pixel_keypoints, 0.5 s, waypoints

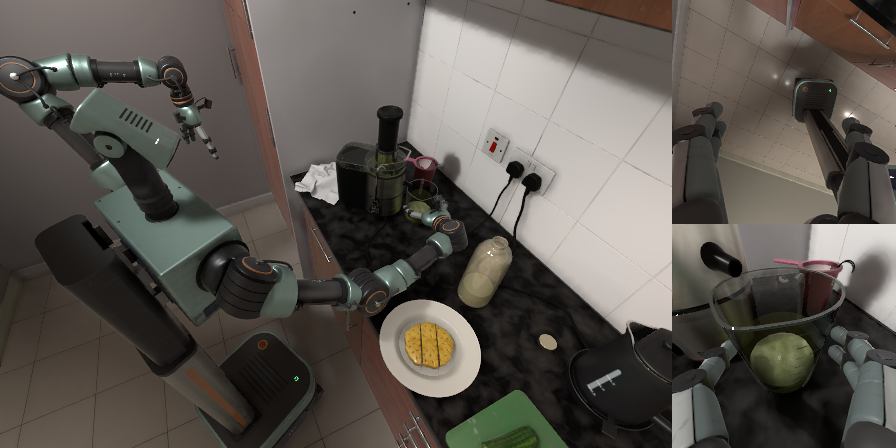R 310 -66 1143, -14 -42 90, 98 -16 7, 103, tips 0 -61 146, 12 59 147, -12 59 147. L -437 -252 1046, 4 68 73, 75 46 -47, 126, tips 0 75 145, 12 -74 147, -12 -74 147. Camera 1770, -4 -68 -73

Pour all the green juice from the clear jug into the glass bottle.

R598489518569472513597464517t500506500i500495500m500491500 L352332500379395500354372500
